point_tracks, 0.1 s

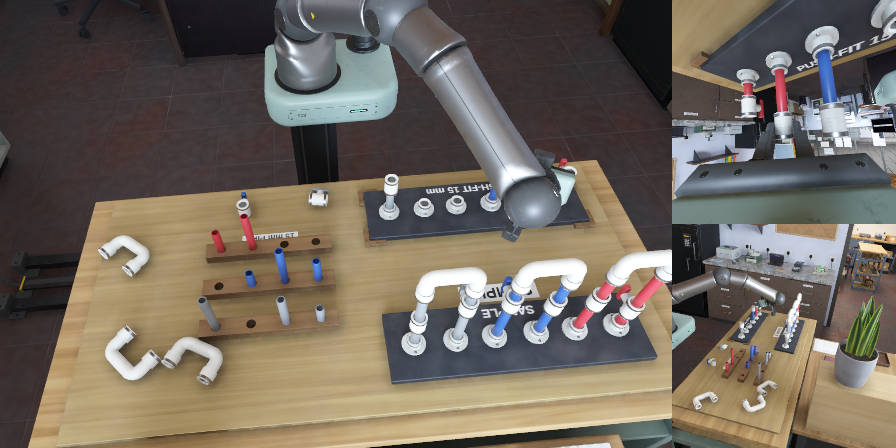R 369 -108 901, 39 -34 86, -91 -32 28, 23. Base. Camera 803, -4 -60 -80
0: (534.0, 181.6, 0.799)
1: (548.8, 167.1, 0.895)
2: (524.7, 160.4, 0.907)
base: (0.000, 0.000, 0.000)

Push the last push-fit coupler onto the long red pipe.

0: (534.3, 180.7, 0.797)
1: (552.5, 167.3, 0.892)
2: (521.7, 158.7, 0.907)
